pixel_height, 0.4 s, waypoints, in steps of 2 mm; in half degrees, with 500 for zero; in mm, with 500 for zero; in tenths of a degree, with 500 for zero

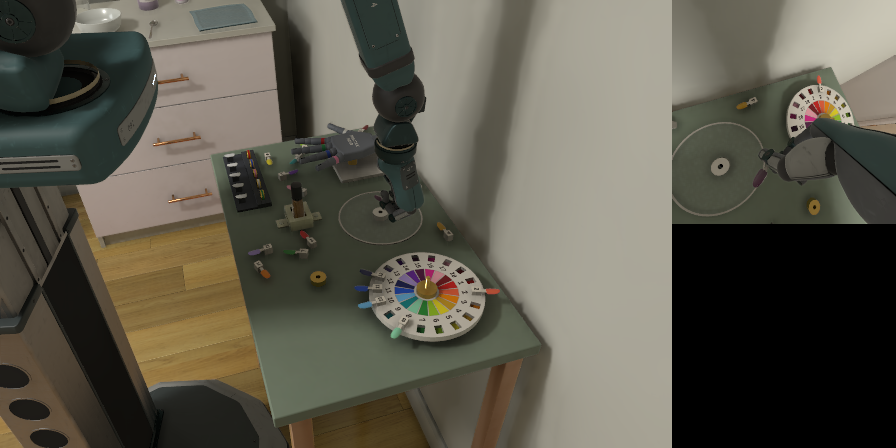R 71 617 783, -40 80 45, 53 60 -60, 0, tips 46 49 118, 21 47 121, 6 33 82. Base. Camera 1517, -1 64 77, 100 2 0

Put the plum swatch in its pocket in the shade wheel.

R404235439500570500500t498501499i500500500m500500500 B500500500
